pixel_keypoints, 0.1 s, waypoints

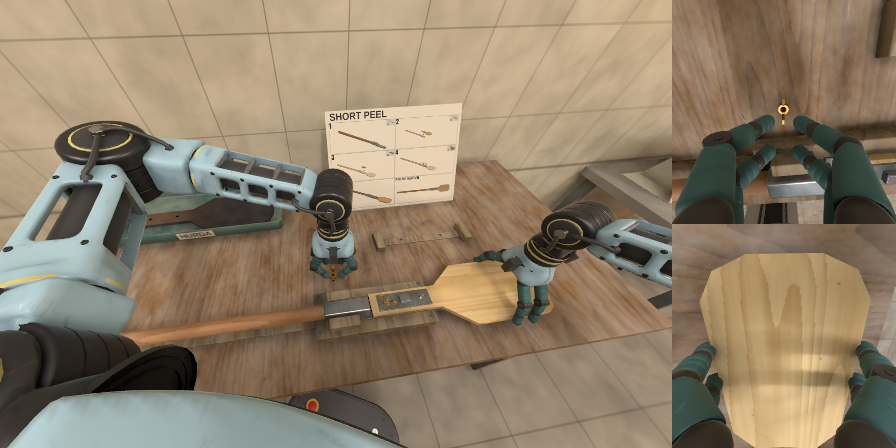R 391 147 530, 0 66 75, 14 75 -65, 112, tips 19 -74 125, 19 77 124, -19 78 123, -19 -75 125. L -6 101 529, 0 66 75, 100 -2 1, 18, tips 18 17 131, 19 -17 131, -19 -17 131, -19 17 131. Base. Head 17 49. Camera 1357, 0 -66 -75

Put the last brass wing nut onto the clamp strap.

R696551504647556503681634503t500532508i500460510m500457510r500526508 L496521557503565548491565548t500500500i500500500m500500500r500500500 B500500500 E499500
